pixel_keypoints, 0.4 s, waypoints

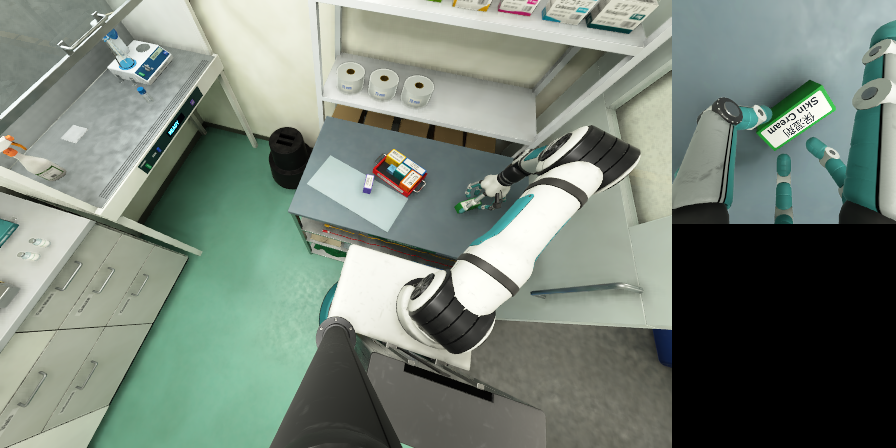R 612 -106 974, -11 39 92, -30 -89 34, 55, tips 0 -35 147, 112 -36 130, 21 29 147, -21 29 147, -112 -36 130. Base. Camera 932, 0 -36 -93

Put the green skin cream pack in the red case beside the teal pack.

R657444520640474521633456515t500508500i502499499m495493500r505494500l498500498 B500500500
